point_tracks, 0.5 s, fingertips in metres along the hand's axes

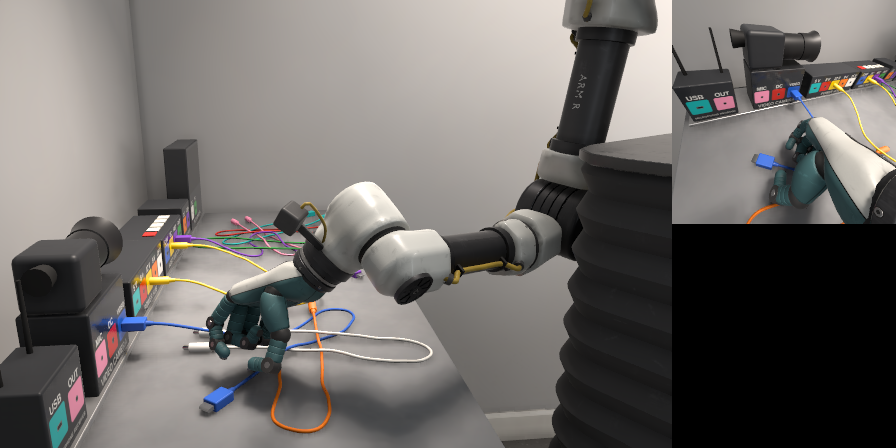R -113 164 617, -28 95 -13, -80 -15 58, 20, tips 17 23 106, 17 71 108, 6 43 74, -10 40 66, -21 39 59. Base. Camera 1132, 0 -96 -26
0: (266.9, 265.8, 0.633)
1: (248.2, 372.7, 0.606)
2: (224.1, 362.0, 0.629)
3 thumb: (0.017, 0.023, 0.106)
4 index: (0.017, 0.071, 0.108)
5 middle: (0.006, 0.043, 0.074)
6 ring: (-0.010, 0.040, 0.066)
7 little: (-0.021, 0.039, 0.059)
base: (0.000, 0.000, 0.000)

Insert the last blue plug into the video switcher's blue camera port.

0: (248.2, 299.0, 0.624)
1: (232.0, 409.7, 0.596)
2: (206.1, 398.4, 0.617)
3 thumb: (0.017, 0.022, 0.106)
4 index: (0.017, 0.072, 0.108)
6 ring: (-0.010, 0.041, 0.065)
7 little: (-0.021, 0.039, 0.060)
